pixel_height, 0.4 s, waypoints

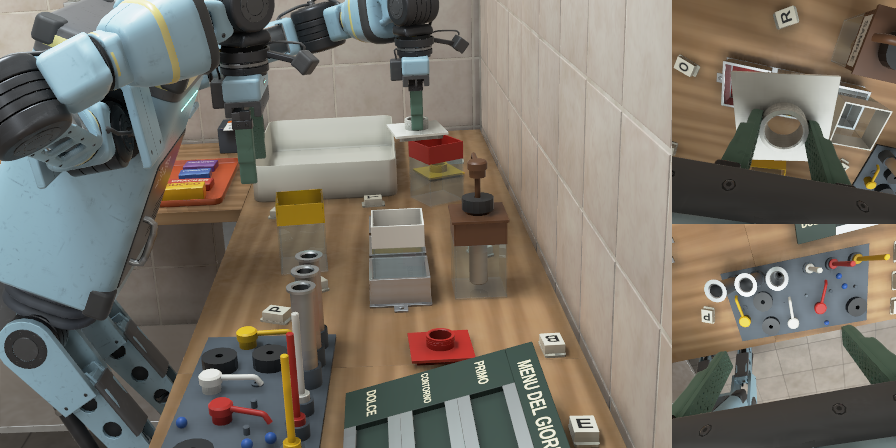R -131 337 1225, 0 100 0, -2 0 -100, 110. L 124 407 1702, 0 100 0, -6 0 -100, 42. Base. Camera 684, -2 33 94, 100 6 0

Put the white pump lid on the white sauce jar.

R252161348 L396111313499508500490 B500500500
